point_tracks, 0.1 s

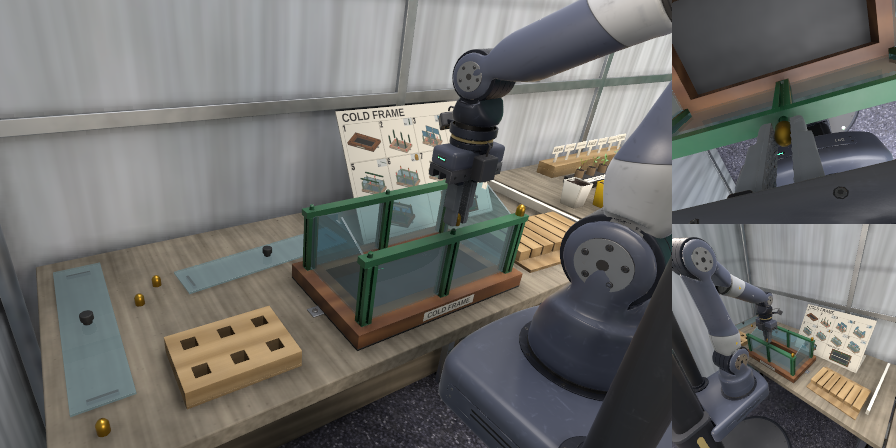R 197 -13 745, -6 89 46, 85 -20 49, 15. Base. Camera 504, 6 -89 -46
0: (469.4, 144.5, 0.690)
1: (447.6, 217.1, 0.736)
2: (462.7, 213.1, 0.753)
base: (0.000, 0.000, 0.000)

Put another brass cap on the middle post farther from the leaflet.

0: (468.6, 145.1, 0.691)
1: (450.1, 216.7, 0.741)
2: (458.9, 214.4, 0.751)
